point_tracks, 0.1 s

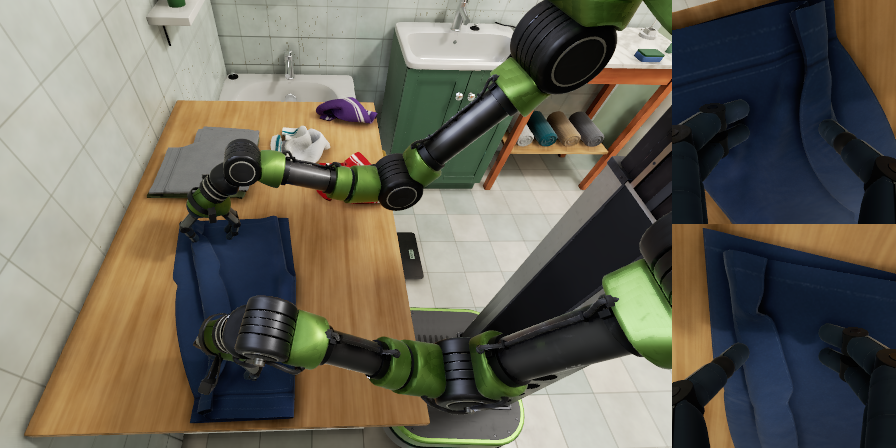R -300 25 833, -22 61 76, 90 -17 40, 60, tips 0 -39 145, 12 38 147, -12 38 147. L -196 259 650, -16 62 77, -94 -33 7, 60, tips 0 39 145, 12 -38 147, -12 -38 147. Base. Camera 1564, 3 -62 -78
0: (208.0, 200.5, 0.741)
1: (193.7, 236.2, 0.817)
2: (228.0, 230.2, 0.849)
3: (0.000, -0.039, 0.145)
4: (0.012, 0.038, 0.147)
5: (-0.012, 0.038, 0.147)
10: (225.9, 337.0, 0.558)
11: (212.1, 352.4, 0.653)
12: (250.8, 367.4, 0.647)
13: (0.000, 0.039, 0.145)
14: (0.012, -0.038, 0.147)
15: (-0.012, -0.038, 0.147)
base: (0.000, 0.000, 0.000)

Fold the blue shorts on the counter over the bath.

0: (211.8, 205.3, 0.734)
1: (194.5, 239.8, 0.808)
2: (229.3, 234.8, 0.842)
3: (0.000, -0.040, 0.146)
4: (0.012, 0.038, 0.146)
5: (-0.012, 0.038, 0.146)
10: (229.8, 329.4, 0.567)
11: (213.1, 345.5, 0.660)
12: (251.4, 360.3, 0.658)
13: (0.000, 0.040, 0.145)
14: (0.012, -0.038, 0.146)
15: (-0.012, -0.037, 0.147)
